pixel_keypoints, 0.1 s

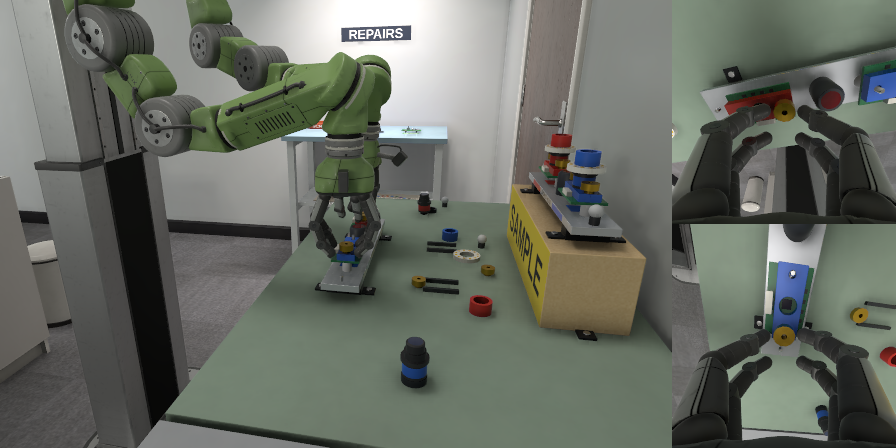R 16 35 762, 2 95 33, 100 0 -6, 29, tips 18 -23 147, 18 23 146, -18 22 146, -18 -23 147. L 39 -28 941, -9 92 38, -44 30 -84, 29, tips 18 22 146, 18 -23 147, -18 -22 146, -18 22 147. Base. Camera 366, -2 -95 -33

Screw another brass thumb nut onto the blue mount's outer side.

R513422504500532487526524517t500500500i500501500m500500500r500500500 L524392498518486486517473498t500500500i500501500m500500500r500500500
